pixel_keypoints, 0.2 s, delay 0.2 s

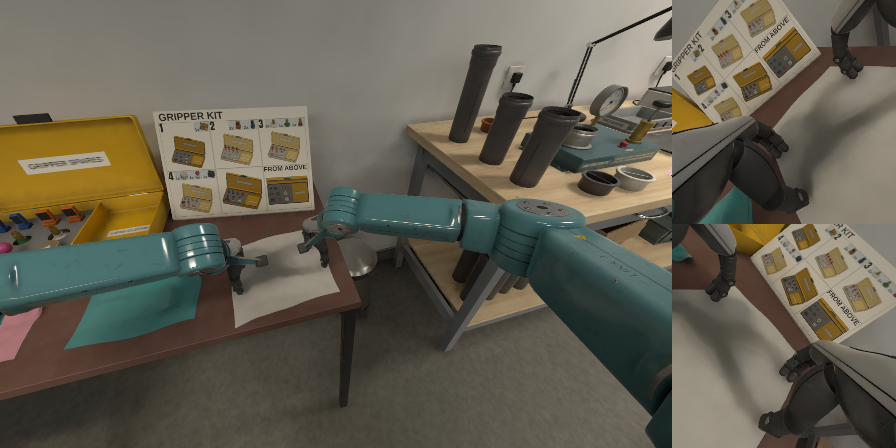R -47 73 647, 1 77 64, -48 -56 68, 60, tips 15 10 124, 21 84 126, 4 85 125. L -222 120 591, 0 76 65, 29 62 -73, 59, tips 15 -10 124, 21 -84 125, 4 -84 125. Base. Head -14 41. Camera 498, 0 -75 -66

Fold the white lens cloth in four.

R477487501487556505475529497t500500500i500500500m500500500 L389521503404596507403560498t500500500i500500500m500500500 E499500
